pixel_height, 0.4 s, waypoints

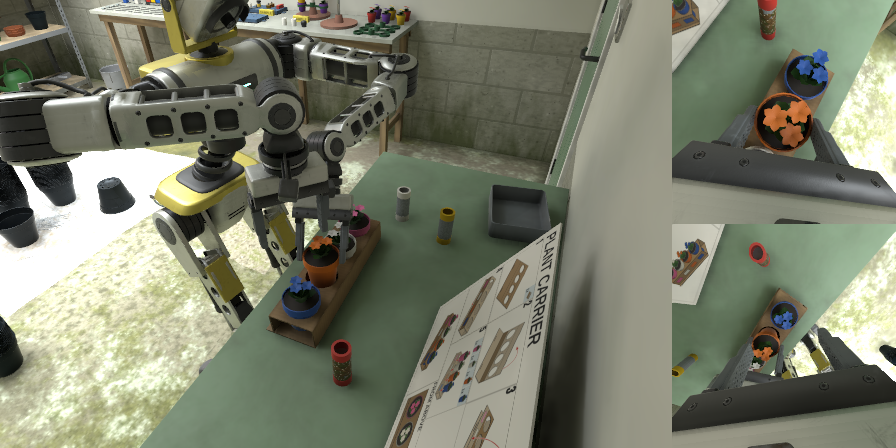R -82 428 529, 0 100 0, -93 0 -37, 89. L -48 561 616, -7 85 -52, -99 0 13, 72. Base. Camera 664, -2 62 79, 100 3 0

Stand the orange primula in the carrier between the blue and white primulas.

R293230236 L321265074500500500498
